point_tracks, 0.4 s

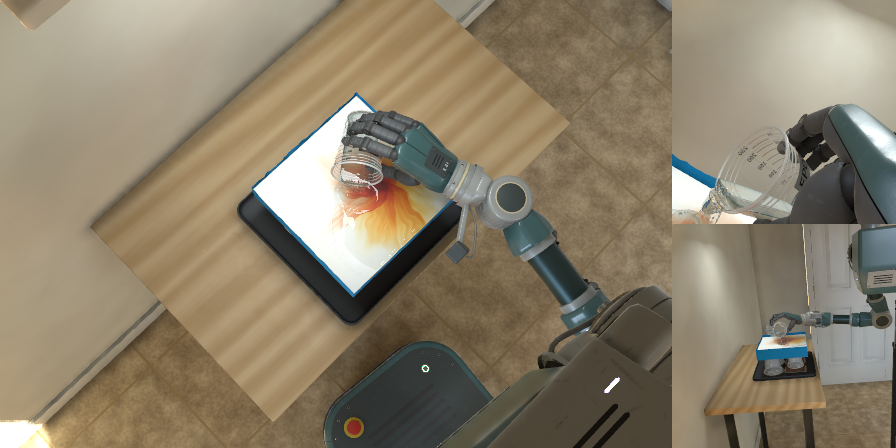R 40 -107 1090, -79 -20 58, -43 -48 -76, 61, tips 15 8 125, 21 83 126, 4 83 125, -13 82 121, -27 80 109. Base. Camera 1224, 1 -23 -97
0: (430.6, 163.8, 1.021)
1: (372.0, 166.3, 1.121)
2: (350.3, 136.4, 1.059)
3: (0.015, 0.008, 0.125)
4: (0.021, 0.083, 0.126)
5: (0.004, 0.083, 0.125)
6: (-0.013, 0.082, 0.121)
7: (-0.027, 0.080, 0.109)
base: (0.000, 0.000, 0.000)

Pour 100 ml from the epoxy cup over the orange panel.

0: (430.9, 164.9, 1.021)
1: (370.4, 164.2, 1.116)
2: (352.6, 140.0, 1.065)
3: (0.015, 0.017, 0.124)
4: (0.021, 0.079, 0.126)
5: (0.004, 0.080, 0.125)
6: (-0.013, 0.081, 0.121)
